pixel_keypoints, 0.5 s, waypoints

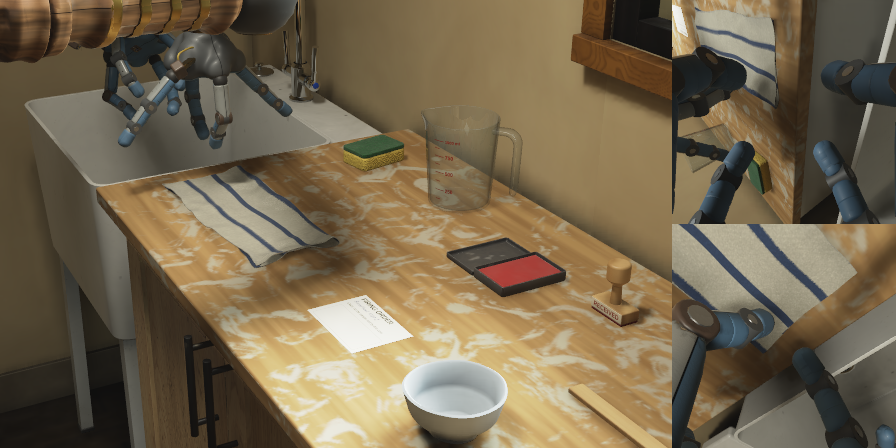R -213 -151 1874, 1 91 42, -50 -36 79, 29, tips 0 -24 179, 146 0 158, 0 24 179, -145 0 159. L -324 -226 2004, 36 85 -38, -82 48 29, 85, tips 0 52 178, 52 0 179, 0 -52 179, -52 0 179. Camera 1635, -1 -91 -42

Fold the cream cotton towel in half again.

R370322519380430517367415519t500499500i500500500m500500500r498500499 L300231500298331500341290501t500500500i501500500m500500500r500500500
